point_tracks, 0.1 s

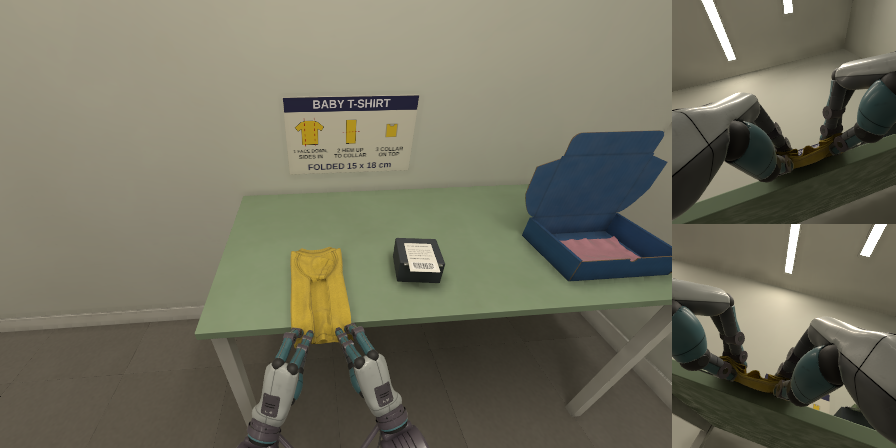R 19 255 666, -45 -48 75, -1 -84 -54, 0, tips 21 44 154, 29 62 155, 6 60 154. L -71 262 661, 30 -51 80, 0 84 54, 0, tips 20 -46 154, 30 -64 155, 5 -61 154. Base. Head -5 35. Camera 1382, 0 -82 -57
0: (371.8, 381.1, 0.576)
1: (343.1, 337.2, 0.671)
2: (343.2, 331.6, 0.660)
3: (0.021, 0.044, 0.154)
4: (0.029, 0.062, 0.155)
5: (0.006, 0.060, 0.154)
10: (279.8, 389.7, 0.565)
11: (303.9, 341.0, 0.667)
12: (303.4, 335.5, 0.656)
13: (0.020, -0.046, 0.154)
14: (0.030, -0.064, 0.155)
15: (0.005, -0.061, 0.154)
base: (0.000, 0.000, 0.000)
head: (-0.088, 0.609)

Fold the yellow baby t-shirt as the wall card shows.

0: (371.8, 381.1, 0.576)
1: (343.1, 337.2, 0.671)
2: (343.2, 331.6, 0.661)
3: (0.026, 0.079, 0.140)
4: (0.028, 0.040, 0.145)
5: (0.007, 0.051, 0.149)
10: (279.7, 389.6, 0.565)
11: (303.9, 341.0, 0.667)
12: (303.4, 335.5, 0.656)
13: (0.025, -0.080, 0.140)
14: (0.028, -0.041, 0.144)
15: (0.007, -0.051, 0.149)
